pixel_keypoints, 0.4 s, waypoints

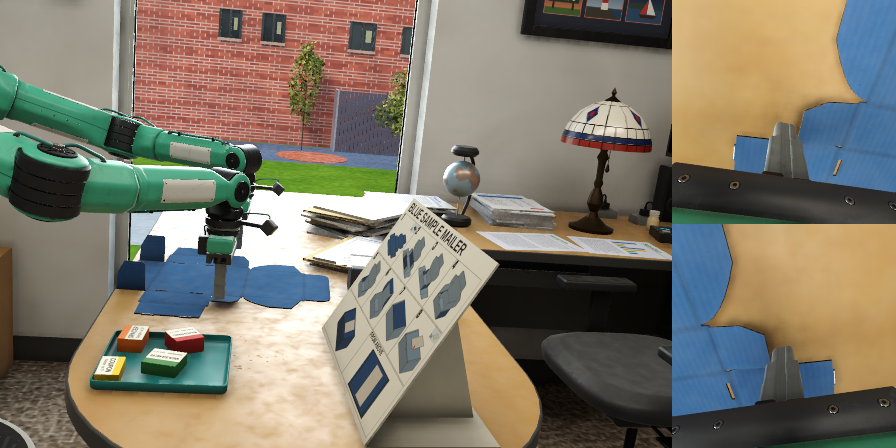R -228 133 1419, -9 97 23, 4 23 -97, 0. L -242 49 1779, -9 97 22, 4 23 -97, 0. Base. Camera 502, 9 -97 -22

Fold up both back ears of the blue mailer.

R387521502384605504383612500 L404465501 B500500500
